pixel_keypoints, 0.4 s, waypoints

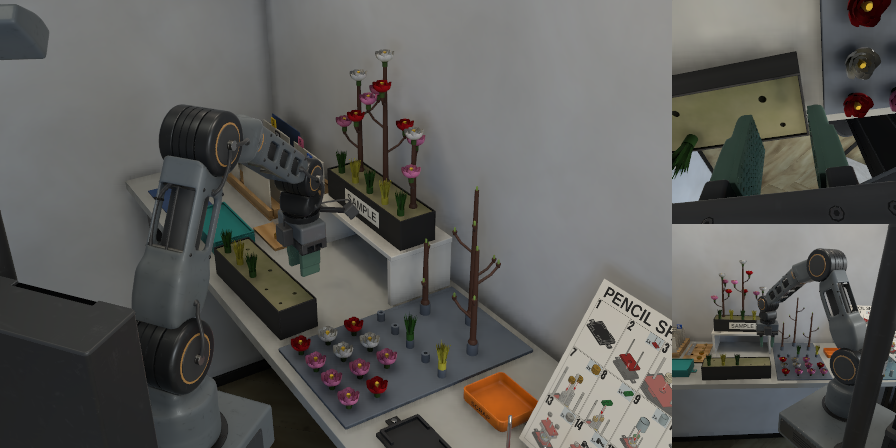R -62 75 1683, 3 87 48, 51 40 -76, 36. Camera 1816, -3 -88 -48

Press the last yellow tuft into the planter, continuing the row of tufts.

R531518454524591456540612455
